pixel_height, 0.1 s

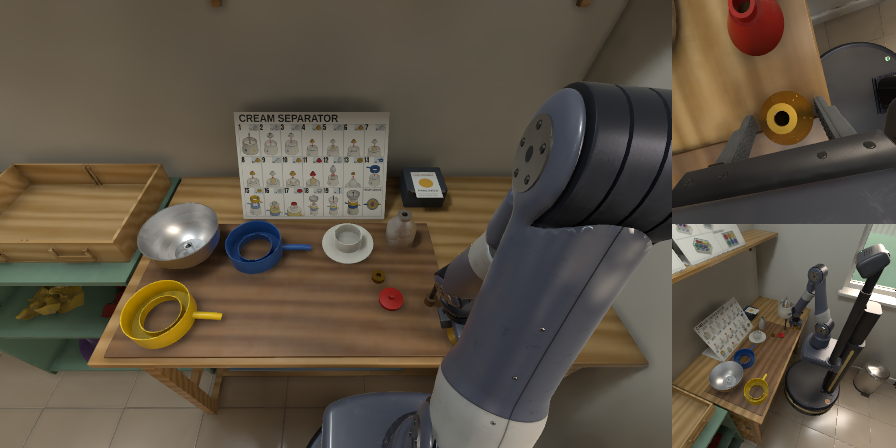R 279 663 274, 31 95 -1, 0 -1 -100, 74. Base. Head 0 48. Camera 680, 0 74 67, 100 0 0

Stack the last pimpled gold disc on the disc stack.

R462333017501500500494 E500500
